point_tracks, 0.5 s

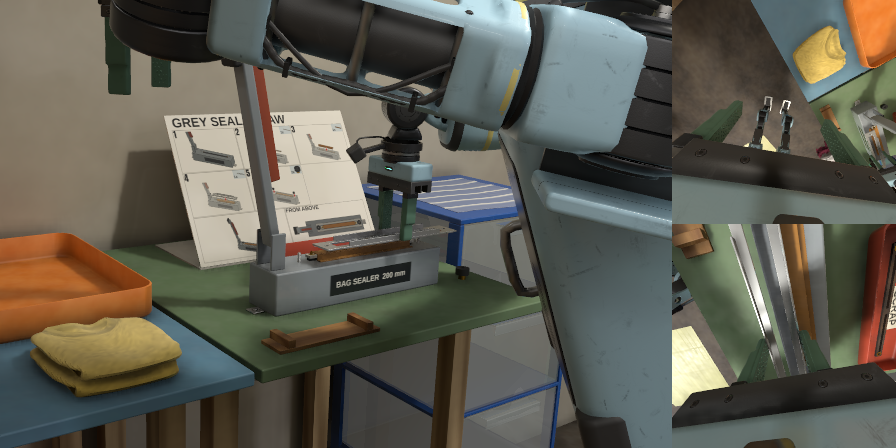R 101 10 1415, -6 97 23, -61 -21 76, 44. L -204 -152 872, -4 97 23, 13 -22 97, 110. Base. Camera 441, 4 -97 -23
0: (399.4, 158.9, 1.388)
1: (406.8, 232.9, 1.391)
2: (382.0, 224.7, 1.439)
10: (139.7, -41.6, 0.844)
11: (161.6, 75.0, 0.935)
12: (116.7, 81.6, 0.809)
base: (0.000, 0.000, 0.000)

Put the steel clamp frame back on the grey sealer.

0: (375.4, 159.1, 1.394)
1: (380.8, 232.2, 1.400)
2: (360.4, 225.2, 1.442)
10: (139.2, -41.5, 0.844)
11: (161.2, 75.1, 0.935)
12: (116.2, 81.7, 0.809)
